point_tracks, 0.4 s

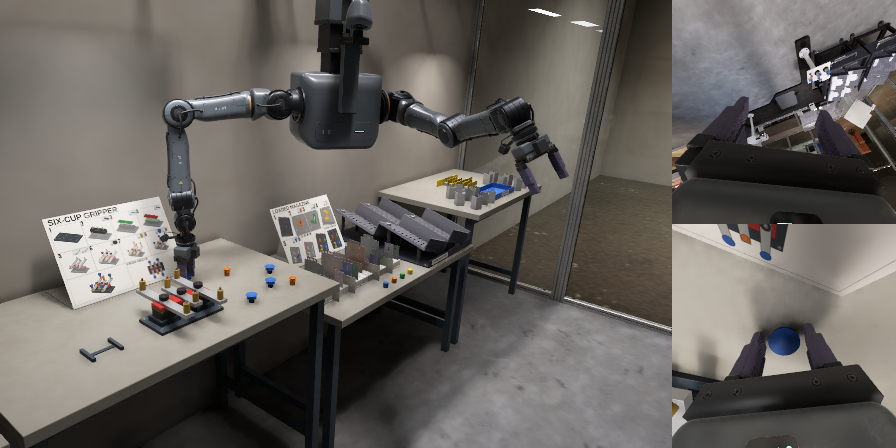R -535 188 1872, -5 95 31, 15 -30 94, 54. L 575 -114 1412, 45 89 1, 85 -44 30, 94. Base. Camera 1658, 5 -95 -31
0: (184.6, 243.9, 1.835)
1: (181.4, 279.4, 1.836)
2: (190.1, 271.3, 1.907)
10: (527.6, 141.2, 1.411)
11: (562.7, 172.1, 1.429)
12: (532.1, 189.5, 1.395)
base: (0.000, 0.000, 0.000)

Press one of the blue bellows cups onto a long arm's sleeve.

0: (184.6, 243.9, 1.835)
1: (181.8, 279.1, 1.839)
2: (189.8, 271.6, 1.904)
10: (527.6, 141.2, 1.411)
11: (562.8, 172.1, 1.429)
12: (532.1, 189.5, 1.395)
